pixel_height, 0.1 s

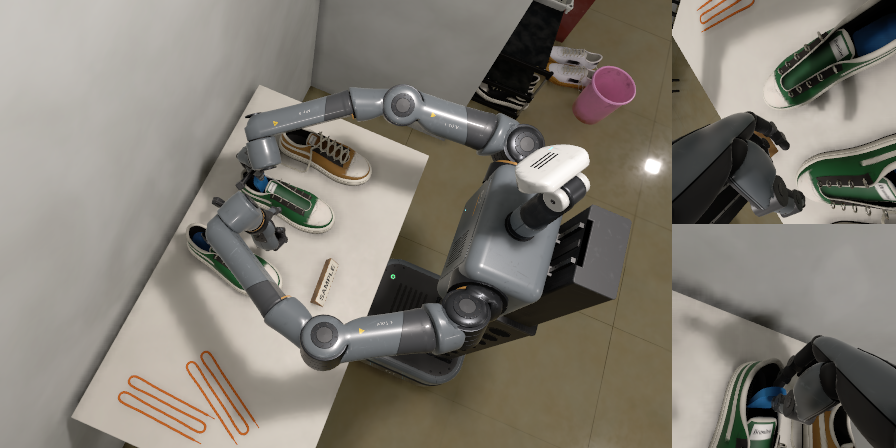R -73 1332 623, 27 96 -9, -62 25 75, 0, tips 16 34 124, 24 56 125, 6 45 64, -14 43 56. L -10 1281 458, 46 64 61, -7 -66 75, 37, tips 17 -10 123, 27 -83 125, 6 -44 75, -13 -41 66. Base. Camera 1452, 10 93 34, 99 -11 0

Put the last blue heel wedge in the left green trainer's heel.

R258176106500500500500t503511497i499489496m500500500r500500500 L277224171500500500501t500500500i500500500m500500500r500500500 B500500500
